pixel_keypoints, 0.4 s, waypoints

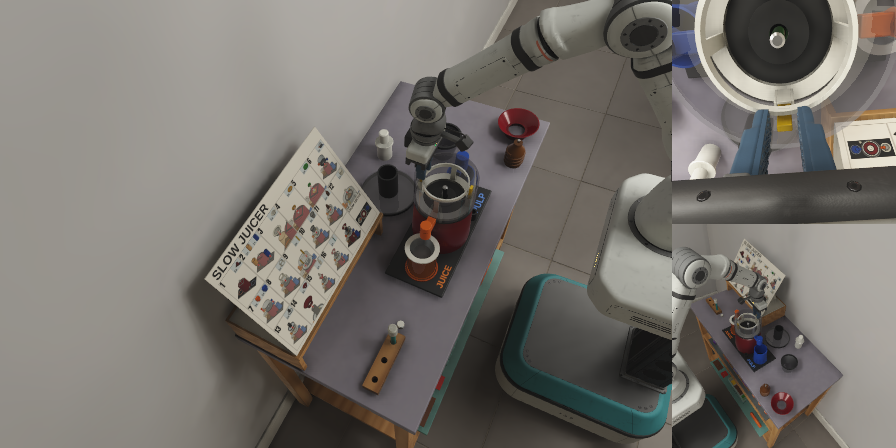R 206 -127 1157, 10 52 85, -48 77 -41, 21. Camera 1177, -12 -53 -84

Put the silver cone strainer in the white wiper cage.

R589355482590399483583417483
